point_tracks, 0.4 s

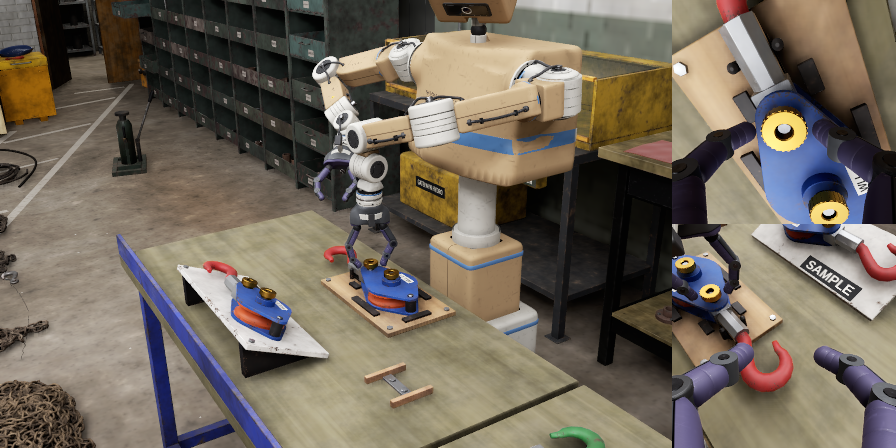R -6 -72 1873, -18 83 -52, -97 -5 24, 46, tips 0 -31 146, 0 31 147. L 82 88 1725, 4 93 38, 100 -7 7, 43, tips 0 30 146, 0 -30 147. Base. Camera 807, -4 -93 -37
0: (340.8, 158.3, 1.936)
1: (345.2, 195.7, 1.865)
2: (320.4, 194.5, 1.881)
3: (0.000, -0.031, 0.146)
4: (0.000, 0.031, 0.147)
10: (368.6, 212.9, 1.680)
11: (382.9, 259.1, 1.727)
12: (356.6, 261.0, 1.723)
13: (0.000, 0.030, 0.146)
14: (0.000, -0.030, 0.147)
base: (0.000, 0.000, 0.000)

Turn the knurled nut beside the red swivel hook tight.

0: (340.8, 158.4, 1.936)
1: (345.2, 195.7, 1.865)
2: (320.5, 194.5, 1.881)
10: (368.5, 212.4, 1.681)
11: (379.3, 258.9, 1.727)
12: (359.8, 260.3, 1.724)
13: (0.000, 0.021, 0.146)
14: (0.000, -0.020, 0.147)
